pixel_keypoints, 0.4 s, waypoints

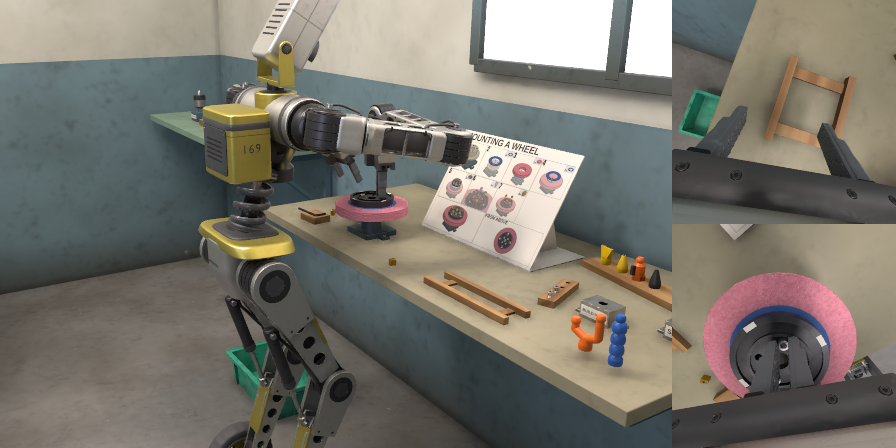R 122 -86 1928, 0 95 30, 18 30 -94, 12. L 41 -152 2215, 40 73 55, 60 24 -76, 82. Base. Camera 619, 0 -95 -30

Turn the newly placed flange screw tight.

R545386500541448504546454496 L497381500
